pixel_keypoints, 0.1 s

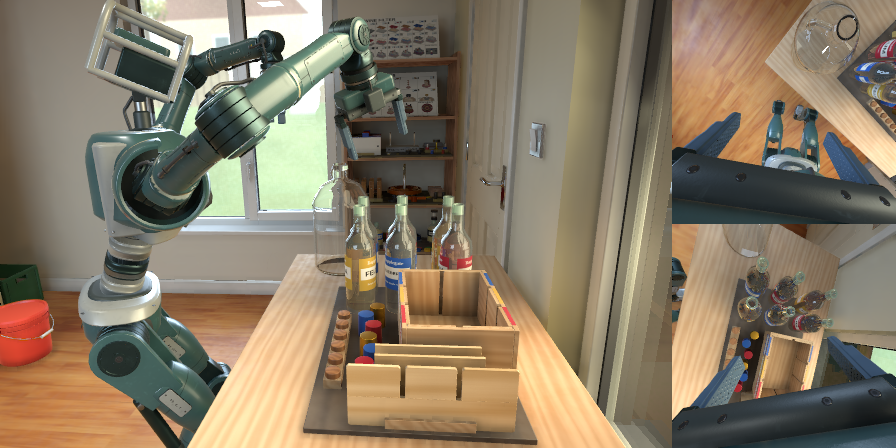R 85 -170 923, 30 79 54, 85 -47 22, 110. L -175 -306 1321, 3 96 26, 38 23 -89, 110. Base. Camera 509, -3 -96 -26

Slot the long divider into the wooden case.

R545323438535424471599388406 L437278500 B500500500
